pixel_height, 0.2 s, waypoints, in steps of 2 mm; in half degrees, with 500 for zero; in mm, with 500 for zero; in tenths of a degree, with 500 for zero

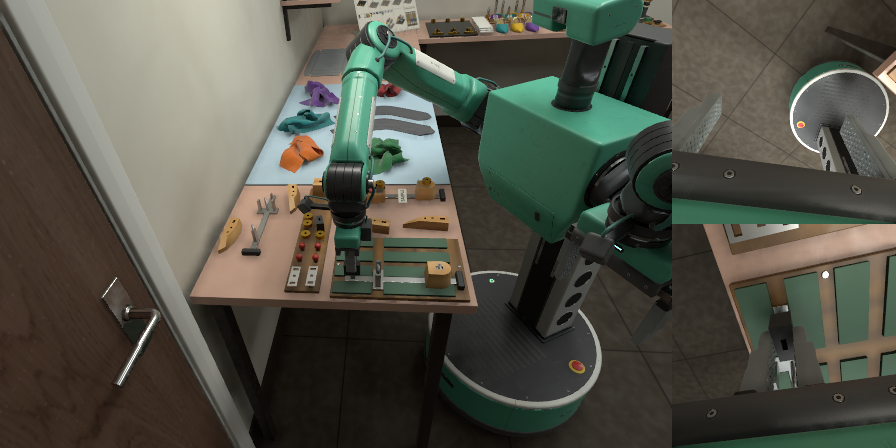R -7 606 613, 1 100 1, 12 -1 99, 17. L 324 434 345, 0 100 0, -37 0 93, 110. Base. Camera 1492, -4 63 78, 100 7 0

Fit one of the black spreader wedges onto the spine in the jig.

R351265438500500500483 L599299529500500500500 B500500500
